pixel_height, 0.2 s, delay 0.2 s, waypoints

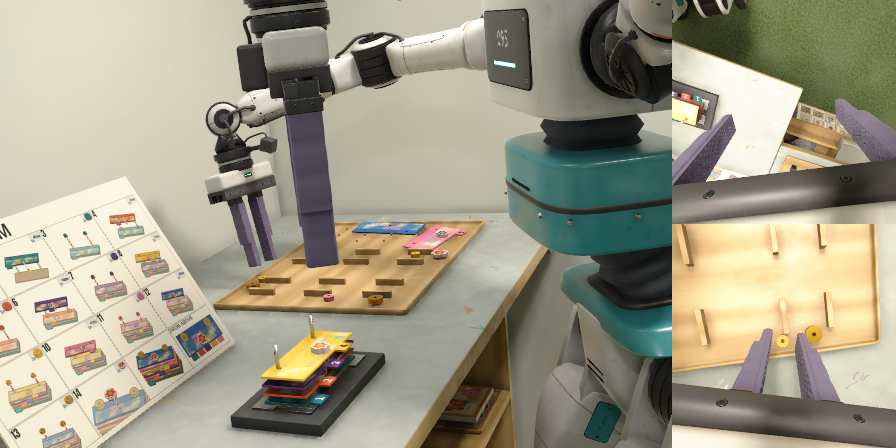R -184 410 1517, 15 98 -12, -63 0 -78, 30. L -37 172 704, 0 100 0, 8 0 -100, 128. Base. Camera 462, -3 23 97, 99 11 0

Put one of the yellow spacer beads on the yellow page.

R263273019501500500500 L315228290 B500500500
